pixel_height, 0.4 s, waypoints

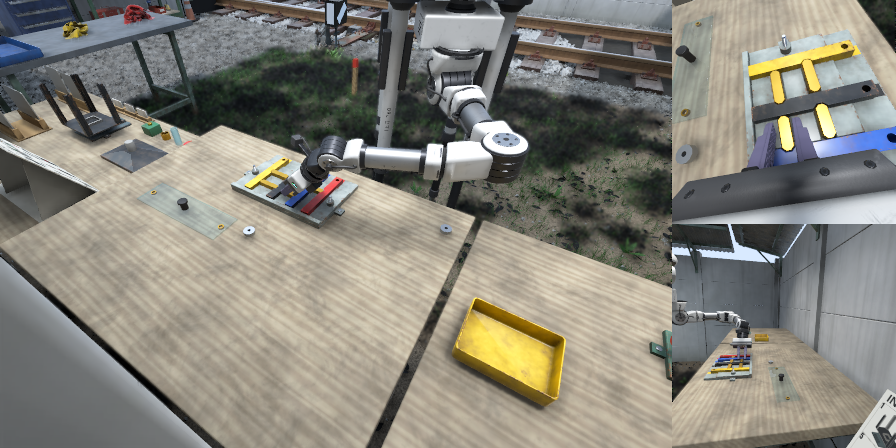R -133 573 736, -57 74 37, 54 0 84, 24. Base. Camera 615, 0 70 72, 100 0 0

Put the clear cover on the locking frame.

R269178079500472502528 B500500500
